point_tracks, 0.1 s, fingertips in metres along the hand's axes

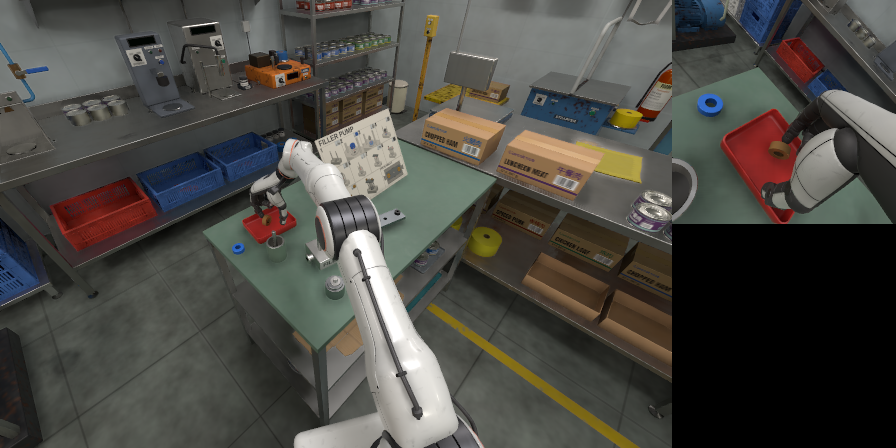R -230 -26 1053, 3 76 65, -89 -27 36, 45, tips 22 20 177, 22 112 178, 9 62 105, -14 57 94, -30 56 85. Base. Head -13 42. Camera 743, 0 -74 -67
0: (264.1, 187.7, 0.975)
1: (278.1, 218.1, 1.042)
2: (263.2, 213.4, 1.065)
3 thumb: (0.022, 0.020, 0.177)
4 index: (0.022, 0.112, 0.178)
5 middle: (0.009, 0.062, 0.105)
6 ring: (-0.014, 0.057, 0.094)
7 little: (-0.030, 0.056, 0.085)
base: (0.000, 0.000, 0.000)
head: (-0.221, 0.737)

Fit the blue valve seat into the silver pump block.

0: (267.0, 188.2, 0.972)
1: (280.9, 218.7, 1.039)
2: (265.8, 213.9, 1.062)
4 index: (0.022, 0.113, 0.178)
head: (-0.223, 0.736)
